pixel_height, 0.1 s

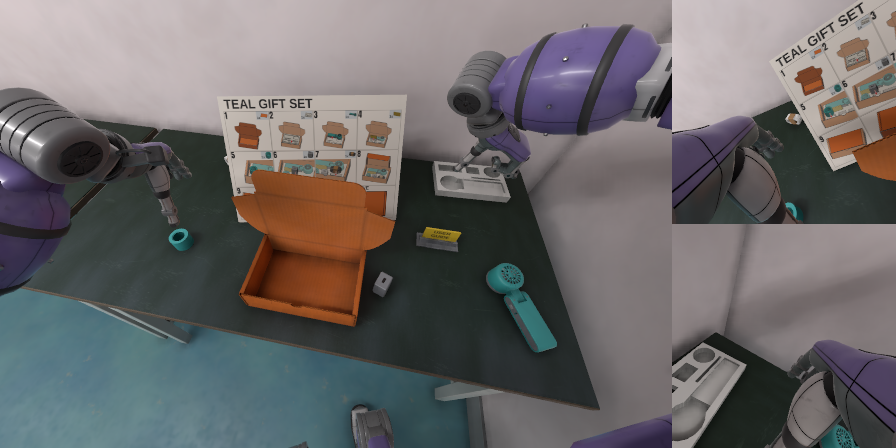R 326 383 429, 2 99 14, 98 0 -18, 72, tips 15 -12 123, 15 105 124, 6 44 74, -10 40 66. L -288 349 325, 0 100 0, 20 0 -98, 96, tips 15 12 123, 21 -106 124, 4 -106 125, -13 -107 122. Base. Head -11 53. Camera 556, 0 80 60, 100 0 0

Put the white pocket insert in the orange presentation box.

R485170173500500500501t500500500i500500501m500500500r500500500 L177194207 B553493508 E500499
